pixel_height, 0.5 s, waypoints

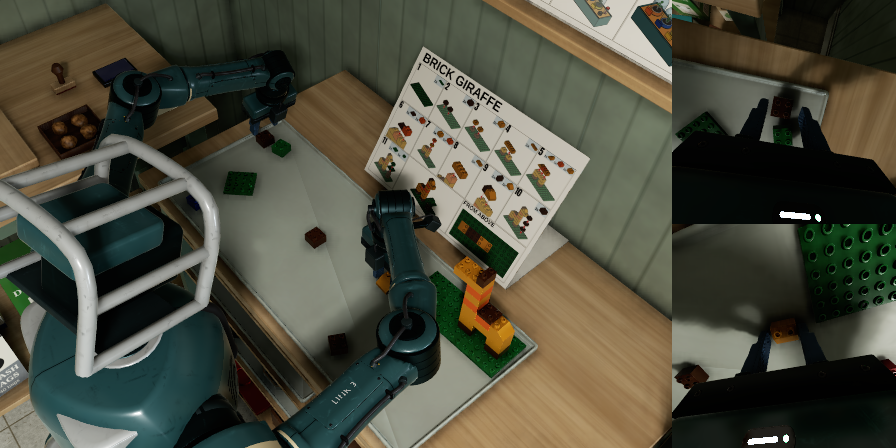R 90 1116 796, -1 100 0, 59 0 -81, 39. L -170 1079 1200, -21 94 27, 79 0 61, 43. Base. Camera 1140, -1 77 64, 100 1 0

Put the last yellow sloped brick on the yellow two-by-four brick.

R386277029500500500461 L263123061 B500500500
